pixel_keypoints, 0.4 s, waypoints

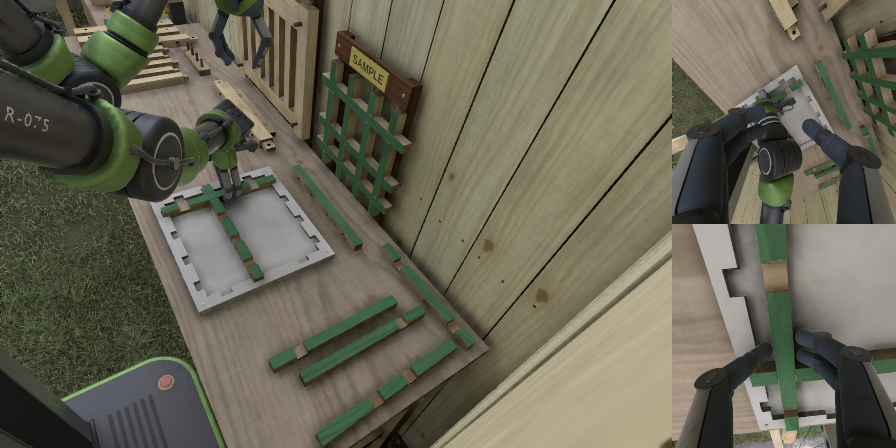R -273 -86 979, -10 71 70, 54 63 -56, 25, tips 0 -21 145, 12 21 146, -12 21 146. L -193 -345 810, -11 68 73, 99 15 1, 40, tips 0 29 145, 12 -28 147, -12 -28 147. Base. Camera 721, 11 -68 -73

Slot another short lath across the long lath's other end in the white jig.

R393374470392431471405446472t500496500i500503500m500503500 L403156500421254500392247500t500501500i500500499m500500499 B500500500
